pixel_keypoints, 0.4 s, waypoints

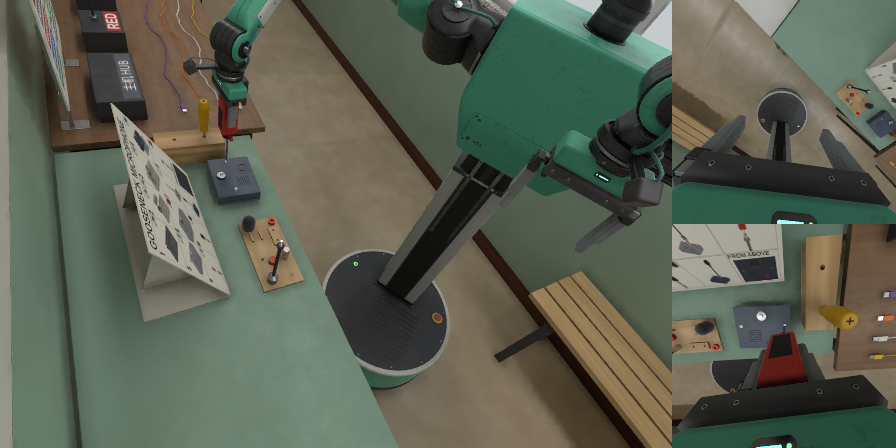R -289 -286 1005, -25 61 75, -52 -74 42, 42. L 300 -5 540, -24 61 76, -83 -54 16, 110. Base. Camera 866, 25 -61 -76

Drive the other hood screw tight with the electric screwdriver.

R401288438400355452398348436 L774402501 B500500500
